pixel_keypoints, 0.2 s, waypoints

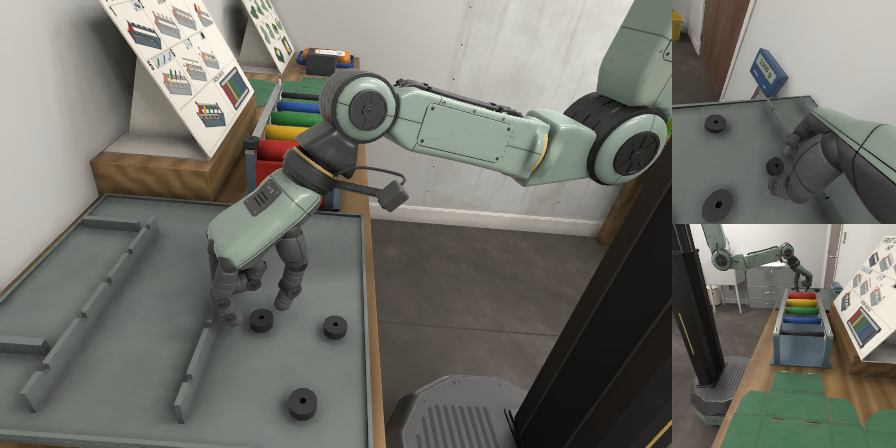R -93 100 500, -8 83 56, -87 22 -45, 24, tips 19 26 148, 20 86 150, 8 52 89, -13 48 79. Base. Camera 1268, 8 -83 -55

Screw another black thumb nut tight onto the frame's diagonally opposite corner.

R422514511440624509406641510t500500500i500500500m500500500r500500500 B500500500
